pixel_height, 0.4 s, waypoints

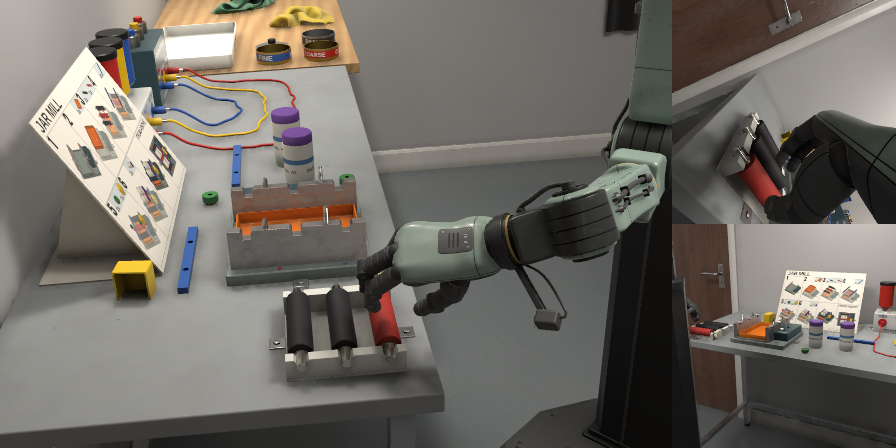R 50 574 911, -34 79 51, -93 -35 -7, 44, tips 19 24 148, 30 87 150, 8 87 149, -13 48 80. Base. Camera 646, -2 45 89, 100 5 0

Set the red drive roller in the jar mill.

R386315035499500500501t500500500r500500500
